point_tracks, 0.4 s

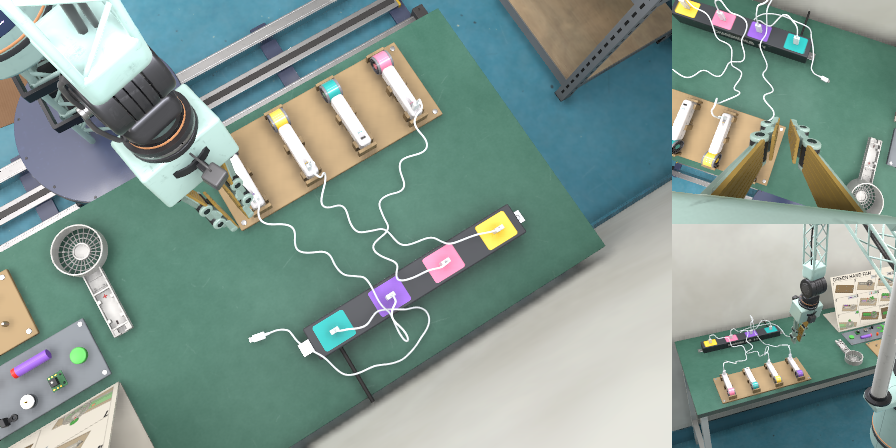R -161 -20 909, 19 38 90, -74 66 -12, 19. Base. Camera 1024, 1 -20 -98
0: (201.8, 175.2, 0.801)
1: (241.7, 202.0, 0.912)
2: (222.6, 218.5, 0.907)
base: (0.000, 0.000, 0.000)

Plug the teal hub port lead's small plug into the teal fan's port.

0: (208.9, 230.7, 0.779)
1: (241.2, 243.1, 0.896)
2: (225.1, 263.3, 0.889)
